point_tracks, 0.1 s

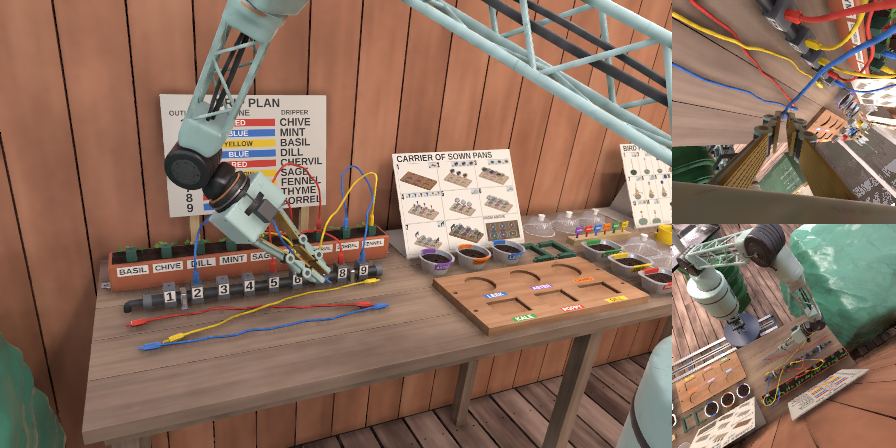R -42 98 1026, 64 64 43, 49 -77 42, 11. Base. Camera 602, 6 -92 -38
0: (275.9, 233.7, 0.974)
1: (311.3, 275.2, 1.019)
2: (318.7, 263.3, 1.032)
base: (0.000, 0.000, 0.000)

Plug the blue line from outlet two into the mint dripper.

0: (268.3, 228.5, 0.961)
1: (302.3, 265.5, 1.026)
2: (307.3, 257.7, 1.032)
